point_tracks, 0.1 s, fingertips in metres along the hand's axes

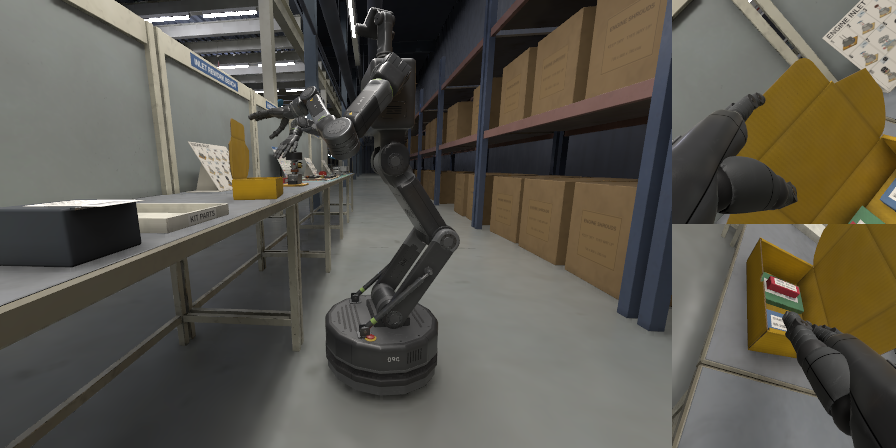R -221 -317 1537, 2 98 18, -42 17 -89, 28, tips 55 104 74, 26 141 101, 4 153 102, -18 145 98, -39 120 89. L -259 -353 1208, -48 83 27, 81 54 -23, 93, tips 11 -40 124, 27 -143 97, 4 -153 102, -17 -145 97, -39 -124 84. Base. Camera 938, -2 -98 -18
0: (290.3, 135.8, 1.515)
1: (293.8, 160.4, 1.558)
2: (288.7, 160.3, 1.515)
3 thumb: (0.055, 0.104, 0.074)
4 index: (0.026, 0.141, 0.101)
5 middle: (0.004, 0.153, 0.102)
6 ring: (-0.018, 0.145, 0.098)
7 little: (-0.039, 0.120, 0.089)
10: (282.9, 106.1, 1.175)
11: (280.8, 141.2, 1.195)
12: (259.2, 127.8, 1.221)
13 thumb: (0.011, -0.040, 0.124)
14 index: (0.027, -0.143, 0.097)
15 middle: (0.004, -0.153, 0.102)
16 ring: (-0.017, -0.145, 0.097)
17 little: (-0.039, -0.124, 0.084)
base: (0.000, 0.000, 0.000)

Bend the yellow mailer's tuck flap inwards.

0: (290.1, 140.7, 1.520)
1: (293.2, 165.1, 1.564)
2: (289.1, 165.1, 1.519)
3 thumb: (0.056, 0.104, 0.075)
4 index: (0.027, 0.143, 0.097)
5 middle: (0.004, 0.154, 0.102)
6 ring: (-0.017, 0.145, 0.097)
7 little: (-0.040, 0.122, 0.085)
10: (281.3, 109.7, 1.211)
11: (274.7, 143.0, 1.233)
12: (255.1, 126.2, 1.250)
14 index: (0.027, -0.144, 0.096)
